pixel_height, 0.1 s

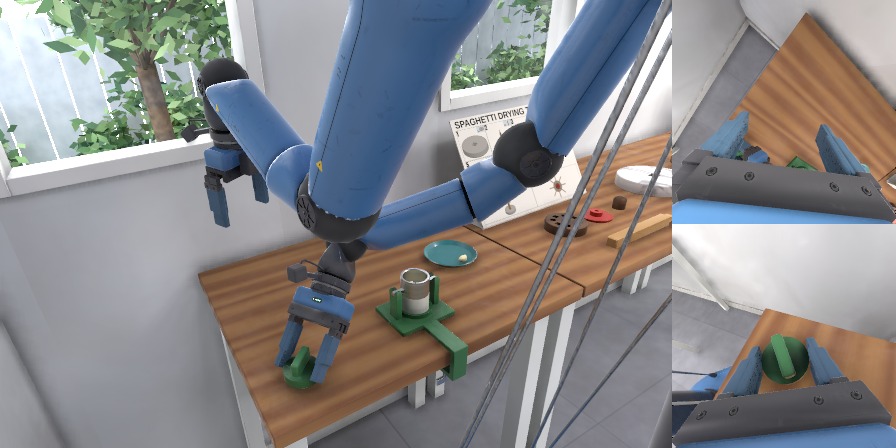R -92 503 524, -39 67 -63, -85 0 53, 60. L -193 301 725, -5 99 9, 55 -5 83, 94. Camera 532, -3 43 90, 100 7 0

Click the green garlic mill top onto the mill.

R299364034500500500486
